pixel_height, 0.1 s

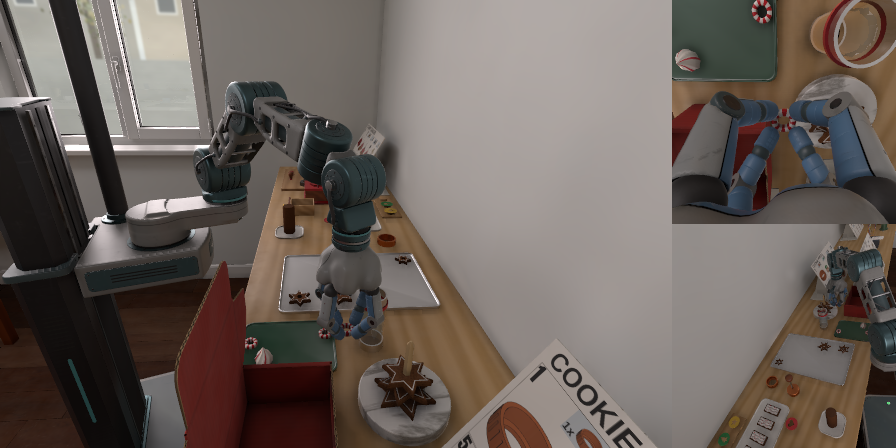R 27 409 473, 0 100 0, 77 0 -64, 23, tips 0 -22 157, 21 0 157, 0 21 157, -21 0 157. Base. Camera 540, 1 42 91, 100 -2 0

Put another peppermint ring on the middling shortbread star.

R374321156500500500485t500502499i496500498m500496499r504500499 B500500500
